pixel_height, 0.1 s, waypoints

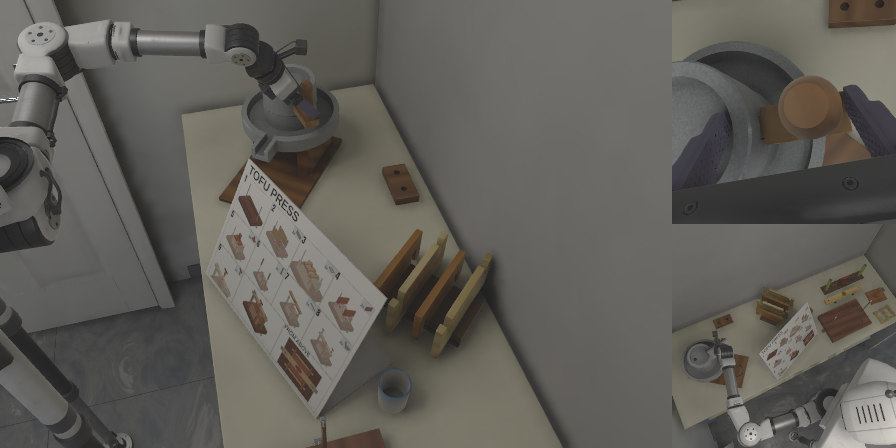R -77 776 1057, 49 81 31, 45 6 -89, 92. Base. Camera 1020, 0 75 66, 100 0 0

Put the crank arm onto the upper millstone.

R303096252501500501498 B500500500
